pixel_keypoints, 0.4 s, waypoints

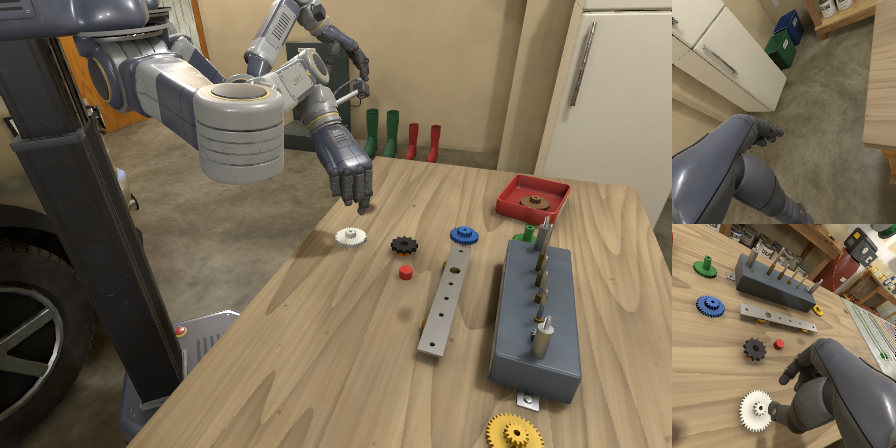R 33 -37 708, 7 86 51, 53 40 -74, 13, tips 15 27 125, 15 67 126, 6 43 74, -10 40 66, -21 40 59. L 24 -388 1065, 5 84 54, -95 21 -25, 96, tips 15 12 123, 21 -106 124, 4 -106 125, -13 -107 122, -28 -104 102. Base. Camera 429, -5 -84 -53

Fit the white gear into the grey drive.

R510416552507499549519511546t500500500i500499500m500500500r500500500l500500500 L506209500488287500528279500 B500500500
